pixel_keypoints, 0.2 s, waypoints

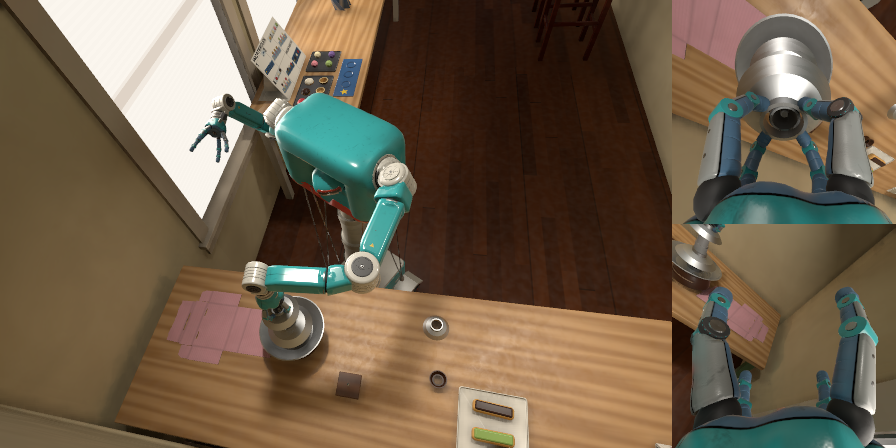R -477 -281 1504, -15 91 -38, -97 -6 24, 126, tips 0 -73 123, 72 0 123, 0 72 123, -72 0 123. L -186 264 1266, 15 55 82, 41 -79 46, 44, tips 0 29 122, 29 0 122, 0 -29 123, -28 0 122. Base. Camera 1456, -15 -55 -82

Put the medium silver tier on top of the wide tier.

R381349500 L433604518446616514440637520t500489497i483498494m501518493r517498494 B500500500
